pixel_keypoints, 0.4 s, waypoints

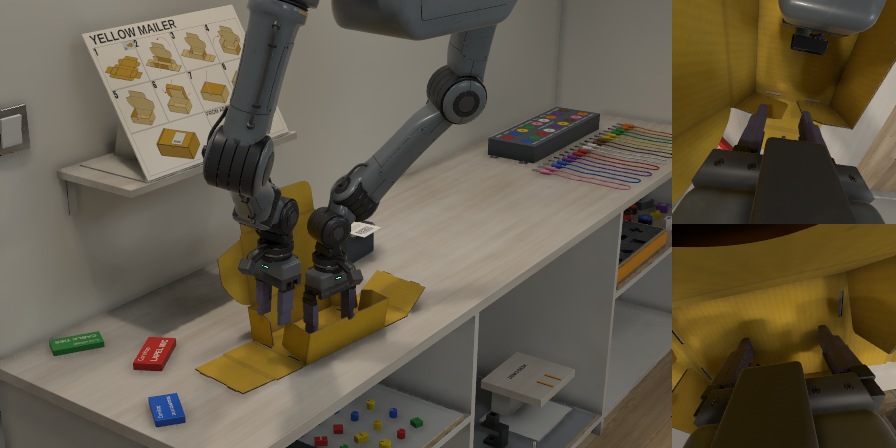R -13 202 2174, 0 94 35, 69 -26 67, 93. L -119 172 2057, -4 92 40, 71 31 -63, 47. Base. Camera 969, -1 -94 -35

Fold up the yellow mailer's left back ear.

R494570501473665500515637502 L438553501444643504429630497 B500500500
